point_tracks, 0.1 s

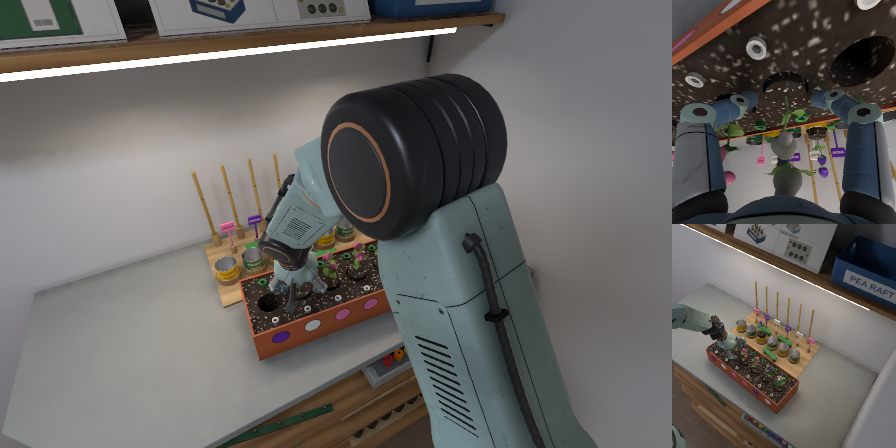R -84 133 773, 0 45 89, -85 -46 24, 68, tips 0 -42 146, 37 21 146, -36 21 146. Base. Camera 1574, 0 -77 -63
0: (293.9, 261.3, 0.666)
1: (315.1, 288.0, 0.762)
2: (284.8, 269.6, 0.783)
3: (0.000, -0.042, 0.146)
4: (0.037, 0.021, 0.146)
5: (-0.036, 0.021, 0.146)
base: (0.000, 0.000, 0.000)

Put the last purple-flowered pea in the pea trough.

0: (293.5, 258.2, 0.660)
1: (315.0, 285.5, 0.757)
2: (284.4, 267.0, 0.777)
4: (0.037, 0.021, 0.147)
